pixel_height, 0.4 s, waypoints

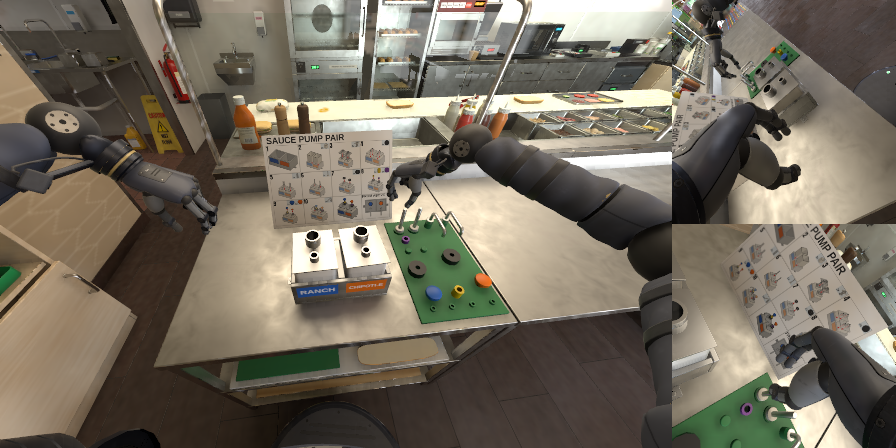R 181 392 491, 0 100 1, -66 -1 75, 31, tips 15 24 125, 24 70 125, 6 70 126, -10 40 65, -22 39 59. L -300 331 326, 0 100 -1, -100 0 -4, 44, tips 15 -17 124, 23 -76 126, 6 -77 125, -10 -40 66, -21 -39 59. Base. Camera 563, 0 70 71, 100 0 0

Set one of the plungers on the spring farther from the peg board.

R406202135499500499501t500501500i500501500m500500500r500500501l501500499 L191225232500500500499t500501500i500500500m500500500r500500500l500499499 B500500500
